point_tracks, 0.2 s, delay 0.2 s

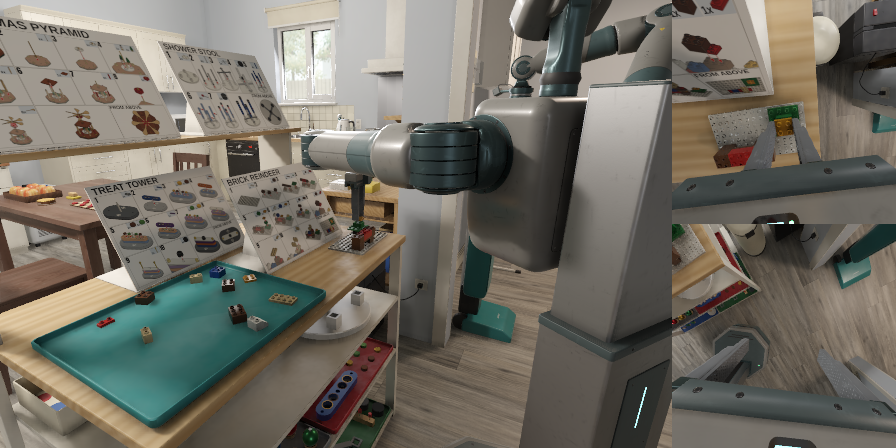R 584 -233 1244, 1 96 29, 91 -13 40, 128. L 81 -30 1381, 1 95 30, 47 -27 84, 31. Base. Camera 458, -1 -95 -30
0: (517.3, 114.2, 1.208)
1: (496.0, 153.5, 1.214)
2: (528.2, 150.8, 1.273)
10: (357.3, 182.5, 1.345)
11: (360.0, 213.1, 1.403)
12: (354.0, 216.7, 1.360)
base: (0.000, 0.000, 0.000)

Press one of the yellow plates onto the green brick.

0: (517.2, 114.2, 1.208)
1: (495.9, 153.5, 1.214)
2: (528.2, 150.8, 1.273)
10: (357.3, 184.0, 1.346)
11: (359.5, 214.8, 1.400)
12: (354.7, 217.7, 1.365)
